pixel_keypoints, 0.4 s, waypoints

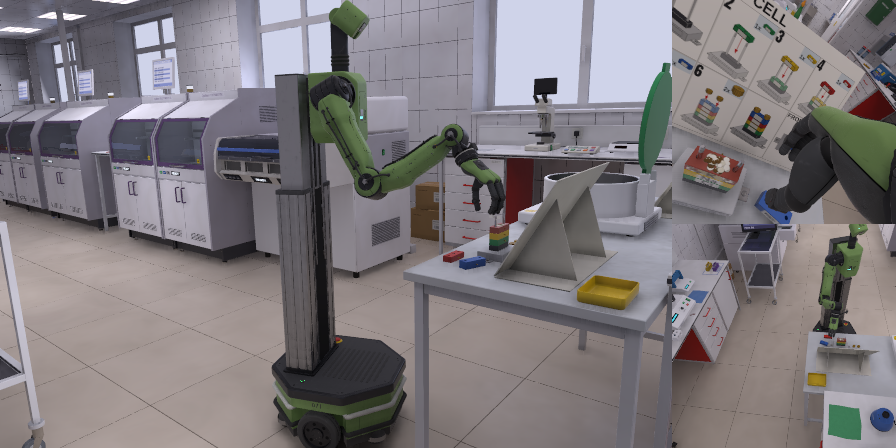R 425 -45 1522, 4 98 22, 61 15 -78, 46, tips 15 16 124, 20 78 125, 4 78 125, -12 78 122. Base. Camera 456, -4 -98 -22

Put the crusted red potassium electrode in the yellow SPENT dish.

R664406533650466529676469535t500501500m500500500r500500500 B500500500
